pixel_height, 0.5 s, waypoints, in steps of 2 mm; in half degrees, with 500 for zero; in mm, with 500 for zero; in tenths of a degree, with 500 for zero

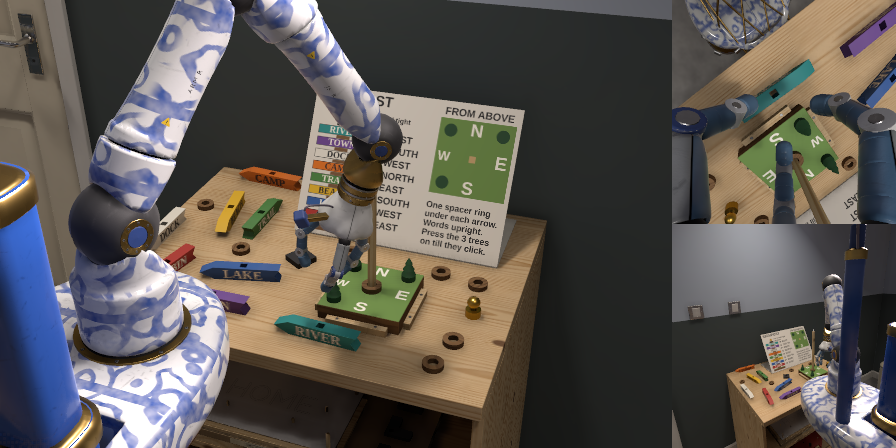R -30 765 1150, -32 95 5, -7 -8 99, 54, tips 0 -35 146, 30 18 146, -30 18 146. Base. Camera 1666, -1 51 86, 100 2 0

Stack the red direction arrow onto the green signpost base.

R262258446466575496501t500499500i500500500m500500500 B500500500
